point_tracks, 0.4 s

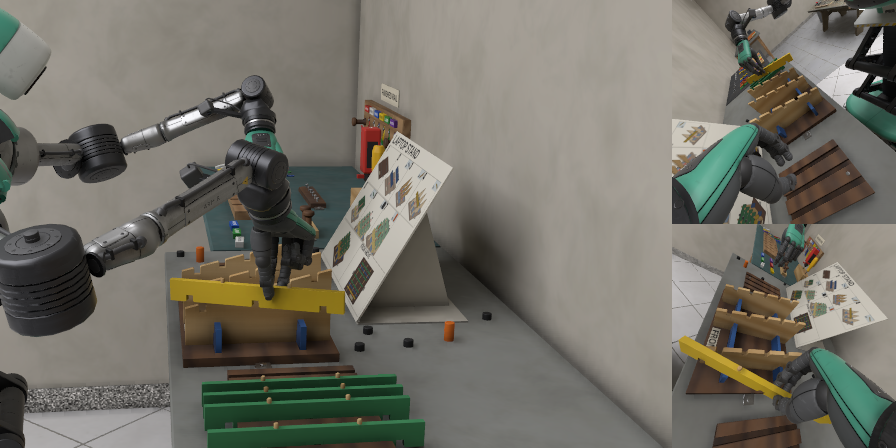R -91 90 1387, -4 97 23, 30 -21 93, 5, tips 15 35 124, 24 55 126, 6 56 125, -10 41 58, -21 41 53. L -154 -38 1834, -3 97 23, -19 -23 95, 18, tips 15 -31 124, 23 -64 126, 6 -63 125, -10 -40 66, -22 -39 59. Base. Camera 531, 3 -97 -23
0: (273.2, 204.1, 1.359)
1: (267.9, 289.0, 1.375)
2: (274.4, 284.3, 1.398)
3: (0.015, 0.035, 0.124)
4: (0.024, 0.055, 0.126)
5: (0.006, 0.056, 0.125)
6: (-0.010, 0.041, 0.058)
7: (-0.021, 0.041, 0.053)
10: (254.3, 139.7, 1.806)
11: (252.3, 200.9, 1.852)
12: (254.5, 205.2, 1.815)
13: (0.015, -0.031, 0.124)
14: (0.023, -0.064, 0.126)
15: (0.006, -0.063, 0.125)
16: (-0.010, -0.040, 0.066)
17: (-0.022, -0.039, 0.059)
base: (0.000, 0.000, 0.000)

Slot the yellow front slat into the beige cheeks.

0: (231.5, 176.2, 1.416)
1: (224.2, 256.4, 1.439)
2: (234.7, 254.1, 1.453)
3: (0.016, 0.044, 0.122)
4: (0.023, 0.050, 0.124)
5: (0.006, 0.053, 0.124)
6: (-0.011, 0.042, 0.056)
7: (-0.021, 0.041, 0.052)
10: (254.4, 139.9, 1.806)
11: (252.4, 201.0, 1.852)
12: (254.6, 205.3, 1.816)
13: (0.015, -0.030, 0.124)
14: (0.023, -0.063, 0.125)
16: (-0.010, -0.040, 0.065)
